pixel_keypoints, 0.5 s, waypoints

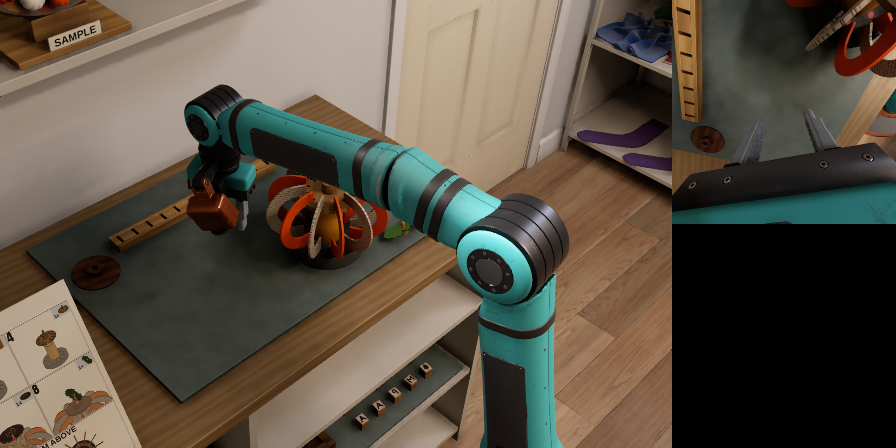R -200 -9 1575, -2 75 66, 96 20 -20, 54. Base. Camera 1176, 3 -76 -65

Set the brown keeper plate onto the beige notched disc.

R276455522267523520303536521 B500500500
